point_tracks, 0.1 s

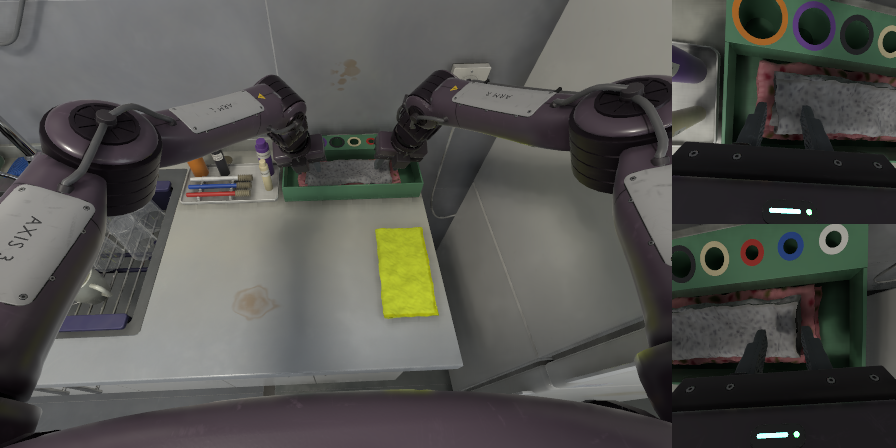R 130 -151 819, -16 24 96, 99 4 16, 39. L -70 -142 813, 12 23 97, 99 -13 -9, 39. Base. Camera 657, 0 -56 -83
0: (403.1, 140.8, 0.704)
1: (374.6, 162.8, 0.814)
2: (396.9, 164.4, 0.823)
10: (296.0, 145.1, 0.697)
11: (318.8, 165.2, 0.810)
12: (296.0, 168.6, 0.816)
base: (0.000, 0.000, 0.000)

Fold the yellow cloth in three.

0: (403.5, 139.8, 0.701)
1: (374.8, 162.1, 0.811)
2: (397.2, 163.7, 0.821)
10: (295.8, 144.3, 0.696)
11: (318.7, 164.6, 0.809)
12: (295.9, 168.0, 0.815)
